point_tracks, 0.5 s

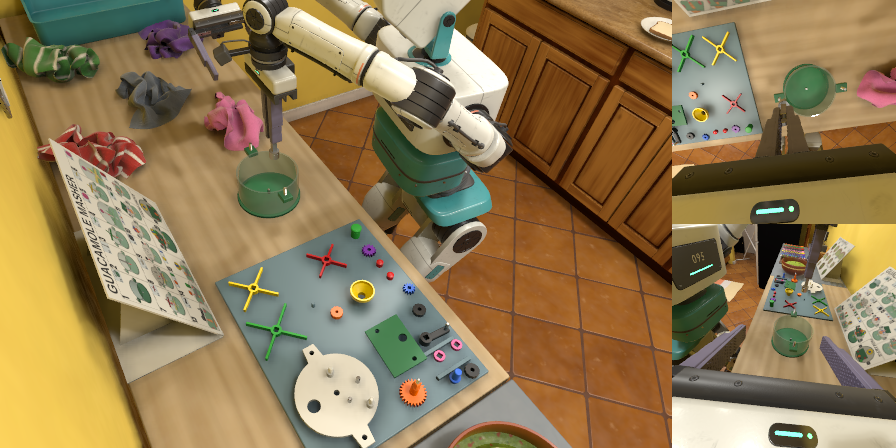R -235 -388 1187, 46 87 -16, -84 38 -39, 128. L -130 -187 1002, -5 66 75, -52 -66 54, 9. Base. Camera 893, 6 -66 -75
0: (219.1, 26.5, 1.206)
1: (266.7, 58.4, 1.216)
2: (211.7, 73.4, 1.158)
10: (269.5, 82.6, 0.912)
11: (269.5, 129.2, 1.010)
12: (275.9, 137.1, 0.994)
base: (0.000, 0.000, 0.000)

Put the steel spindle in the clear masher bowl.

0: (219.2, 26.4, 1.207)
1: (266.8, 58.3, 1.216)
2: (211.7, 73.2, 1.159)
10: (261.5, 88.0, 1.002)
11: (262.6, 131.5, 1.098)
12: (266.7, 136.5, 1.087)
